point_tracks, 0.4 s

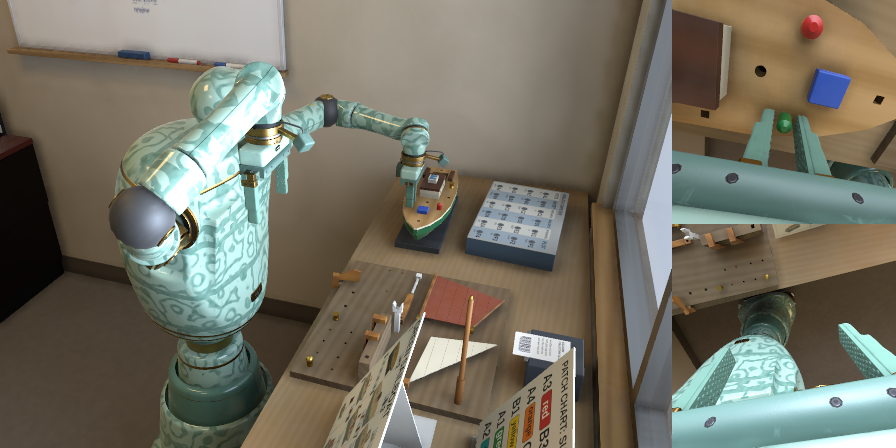R -122 -42 1115, 1 87 50, -33 47 -82, 110. L 219 -68 1802, 0 87 50, -31 48 -82, 22. Base. Camera 1800, -1 -87 -50
0: (263.2, 138.1, 1.055)
1: (281.9, 184.8, 1.168)
2: (251.9, 216.8, 1.062)
10: (412.1, 162.1, 1.742)
11: (408.1, 202.9, 1.785)
12: (411.2, 196.4, 1.819)
base: (0.000, 0.000, 0.000)

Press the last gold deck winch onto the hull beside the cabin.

0: (263.2, 138.2, 1.055)
1: (281.9, 184.9, 1.168)
2: (251.9, 216.9, 1.062)
10: (410.9, 155.4, 1.714)
11: (406.4, 196.9, 1.756)
12: (410.0, 190.6, 1.791)
